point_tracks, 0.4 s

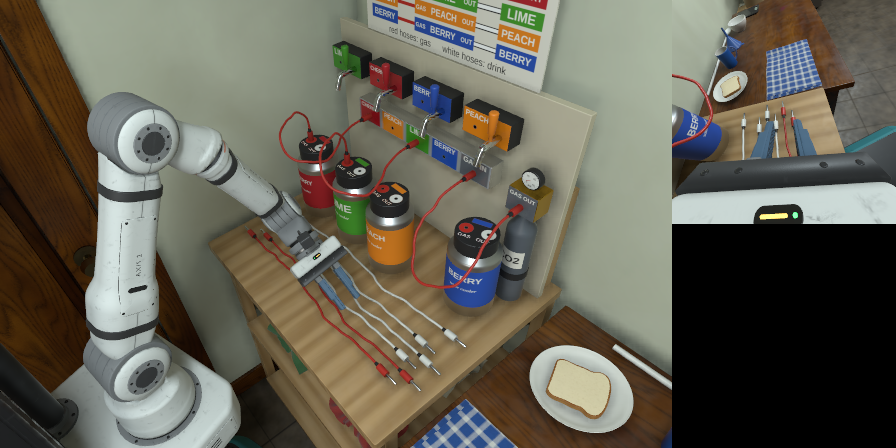R 23 153 994, 61 79 -2, -77 59 -22, 26. Base. Camera 966, -9 -73 -67
0: (310.3, 251.1, 0.996)
1: (354.8, 290.5, 0.999)
2: (337.3, 304.7, 0.989)
base: (0.000, 0.000, 0.000)

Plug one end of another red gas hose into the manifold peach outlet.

0: (332.7, 292.7, 1.037)
1: (372.3, 334.5, 1.034)
2: (355.6, 347.0, 1.015)
